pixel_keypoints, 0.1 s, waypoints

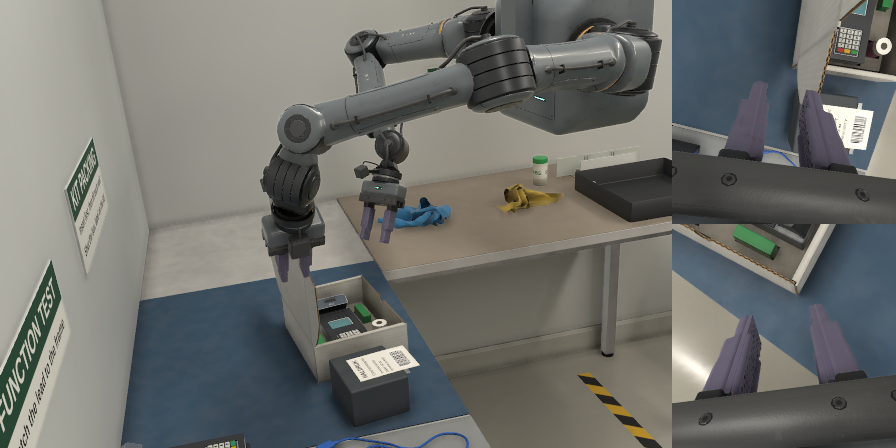R 89 28 1645, -19 98 -6, -83 -13 55, 42. L -73 79 1243, -4 70 71, 95 -20 24, 28. Base. Camera 797, -10 -93 -37

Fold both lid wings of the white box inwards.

R548440499549519498526514498 L456493499469562498443571498 B486490513
